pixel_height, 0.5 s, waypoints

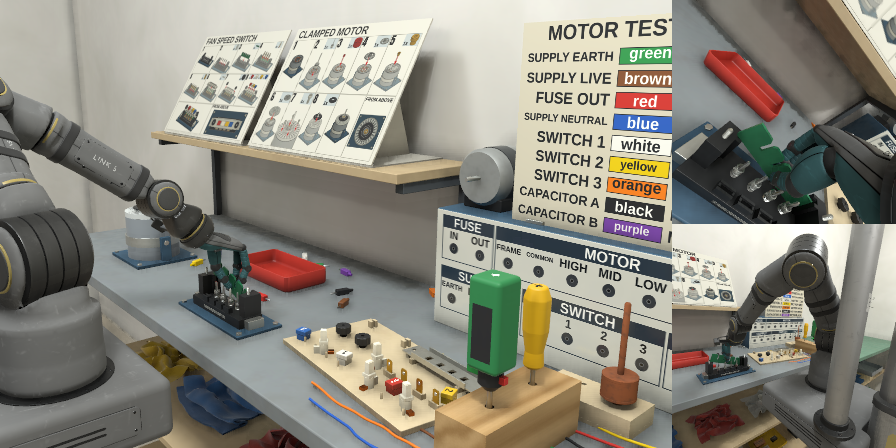R -192 382 1136, 10 99 6, 85 -12 52, 0, tips 12 32 104, 19 43 105, 6 45 105. Base. Camera 442, 0 23 97, 100 0 0

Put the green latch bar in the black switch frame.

R231282060500500500506t500497500i500503500m500504500 B500500500
